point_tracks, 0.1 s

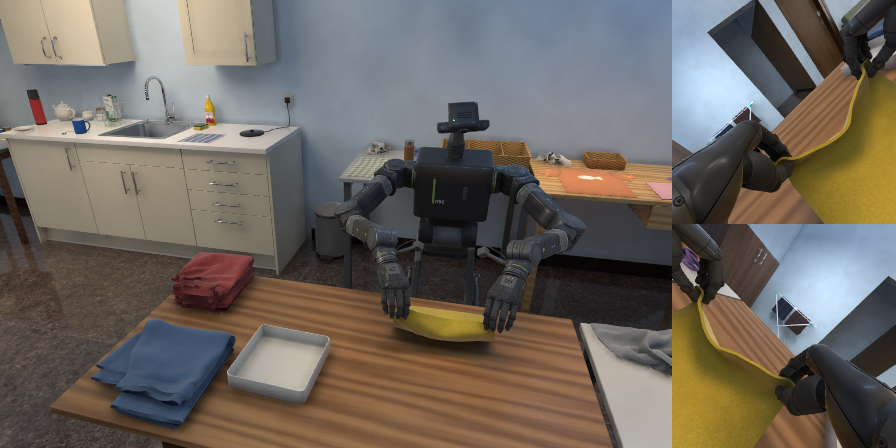R 177 242 1200, 8 100 4, 12 3 -99, 0, tips 16 45 122, 21 59 126, 4 53 124, -13 51 122, -27 52 109. L 400 262 1149, -21 97 11, 55 2 83, 0, tips 16 -44 123, 20 -58 125, 4 -55 124, -12 -52 122, -28 -54 110. Base. Camera 843, -2 -91 -42
0: (397.4, 268.4, 1.195)
1: (399.5, 311.5, 1.210)
2: (401.5, 313.3, 1.191)
3: (0.016, 0.045, 0.122)
4: (0.021, 0.059, 0.126)
5: (0.004, 0.053, 0.124)
6: (-0.013, 0.051, 0.122)
7: (-0.027, 0.052, 0.109)
10: (501.0, 279.6, 1.136)
11: (490.3, 323.3, 1.158)
12: (488.2, 324.6, 1.141)
13: (0.016, -0.044, 0.123)
14: (0.020, -0.058, 0.125)
15: (0.004, -0.055, 0.124)
16: (-0.012, -0.052, 0.122)
17: (-0.028, -0.054, 0.110)
base: (0.000, 0.000, 0.000)

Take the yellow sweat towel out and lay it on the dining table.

0: (397.6, 266.9, 1.203)
1: (399.7, 309.7, 1.218)
2: (401.6, 311.4, 1.199)
3: (0.018, 0.064, 0.113)
4: (0.020, 0.043, 0.120)
5: (0.004, 0.050, 0.123)
10: (500.5, 278.0, 1.144)
11: (489.9, 321.3, 1.166)
12: (487.8, 322.6, 1.149)
13: (0.018, -0.062, 0.114)
14: (0.020, -0.043, 0.119)
15: (0.004, -0.052, 0.123)
